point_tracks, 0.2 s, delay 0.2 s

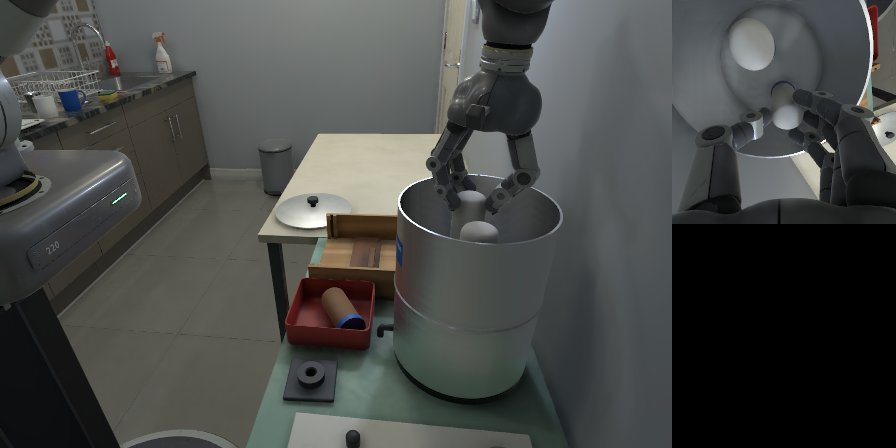R 207 -45 613, -2 85 52, -81 -32 49, 41, tips 0 -28 175, 30 19 175, 0 36 178, -30 18 175. Base. Camera 547, -4 -87 -49
0: (492.1, 112.6, 0.551)
1: (494.8, 198.7, 0.598)
2: (454.9, 187.0, 0.628)
3: (0.000, -0.028, 0.175)
4: (0.030, 0.019, 0.175)
5: (0.000, 0.036, 0.178)
6: (-0.030, 0.018, 0.175)
base: (0.000, 0.000, 0.000)

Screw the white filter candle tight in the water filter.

0: (485.7, 113.8, 0.547)
1: (478.4, 200.8, 0.593)
2: (466.2, 185.8, 0.632)
3: (0.000, -0.018, 0.172)
4: (0.030, 0.021, 0.176)
5: (0.000, 0.021, 0.175)
6: (-0.030, 0.020, 0.176)
